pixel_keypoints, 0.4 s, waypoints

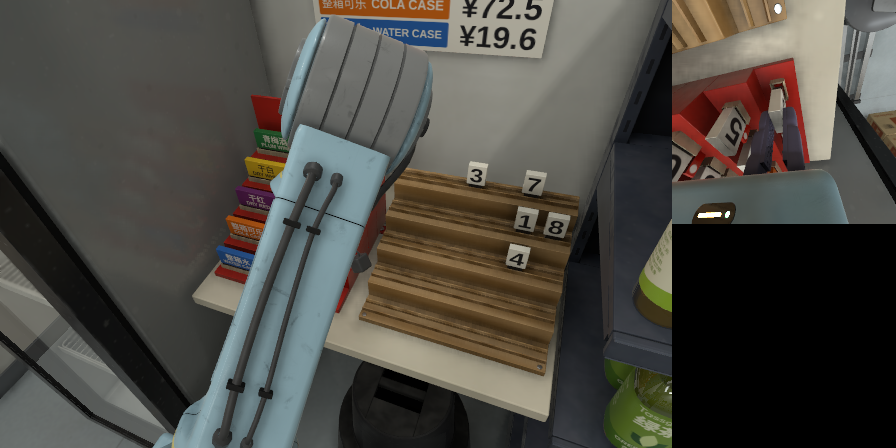R -26 89 785, 11 72 69, -40 66 -63, 11. Base. Camera 678, -11 -72 -69

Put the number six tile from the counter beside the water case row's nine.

R476507511488571507482587511 B500500500
